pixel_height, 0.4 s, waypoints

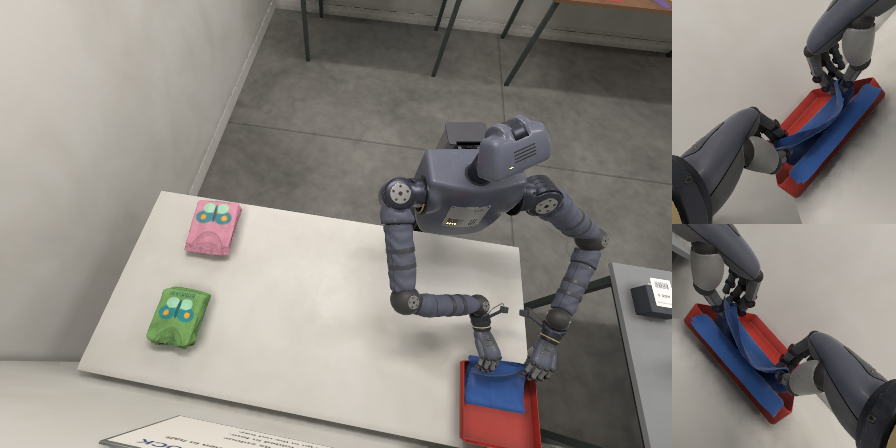R 545 1217 6, -1 84 -55, 21 -54 -82, 0, tips 15 44 123, 21 57 125, 4 57 125, -13 53 122, -27 55 110. L 681 1218 -18, -19 83 -52, 48 54 70, 0, tips 16 -43 122, 21 -57 125, 4 -58 124, -12 -55 122, -28 -56 109. Base. Camera 1298, 0 91 42, 100 -1 0

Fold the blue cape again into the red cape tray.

R484362081500500500512t500489502i500502500m500503501r500507500l500507500 L524370080500500500507t499509503i500498501m500499501r500495500l500494500 B500500500
